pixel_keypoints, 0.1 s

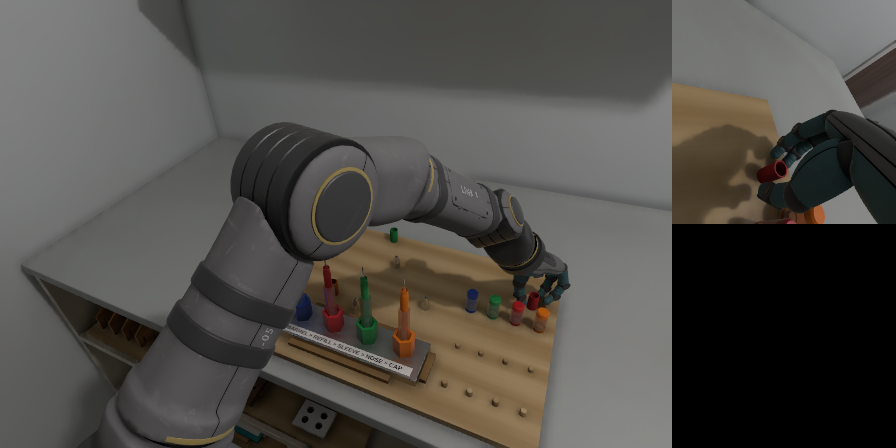R 313 116 675, 9 80 59, 97 -19 12, 25, tips 12 21 104, 21 58 106, 5 58 105. Base. Camera 1354, -9 -80 -59

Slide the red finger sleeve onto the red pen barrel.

R711520500685612501705604499t500506500i499494500m500495500 B500500500
